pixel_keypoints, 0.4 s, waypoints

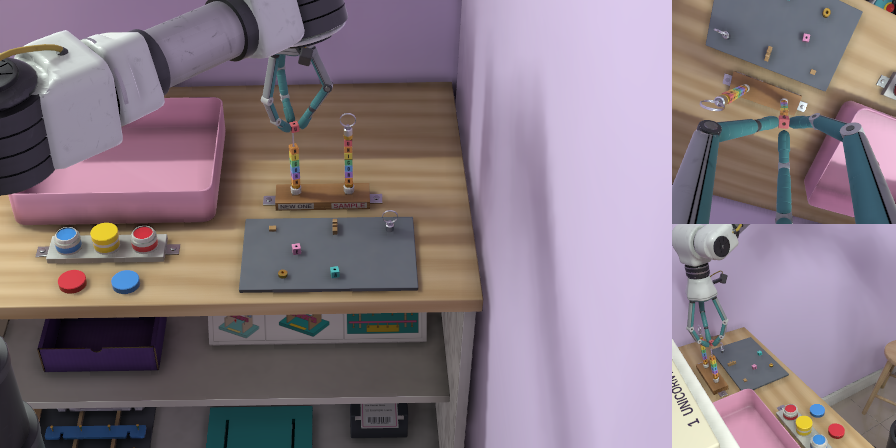R -70 -165 1807, 2 76 65, -99 -10 14, 12, tips 0 -14 199, 11 7 200, -9 5 198. Base. Camera 1231, -2 -75 -66

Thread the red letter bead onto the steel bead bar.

R450248503462343503446341503t500501500i498498499m500500500 B500500500
